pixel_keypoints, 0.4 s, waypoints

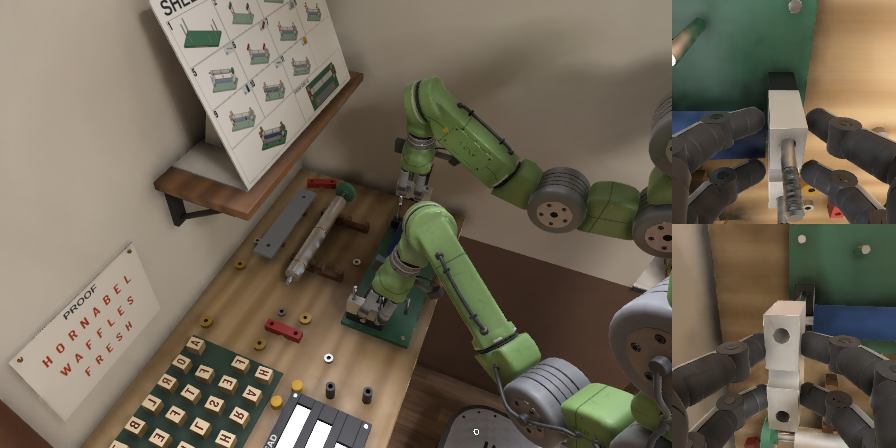R 182 -87 1083, 5 57 82, -38 77 -51, 14, tips 19 -15 145, 18 16 146, -18 15 146, -18 -15 145. L 76 170 948, -31 65 69, -37 59 -72, 24, tips 19 20 146, 18 -20 146, -18 -19 146, -18 19 146. Base. Camera 1678, 2 -71 -71

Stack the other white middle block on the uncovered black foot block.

R582391503578440499576450506t500519491i500469484m500469483r500530485 L561561485533628482541602488t500502501i500497501m500497501r500503501 B500500500
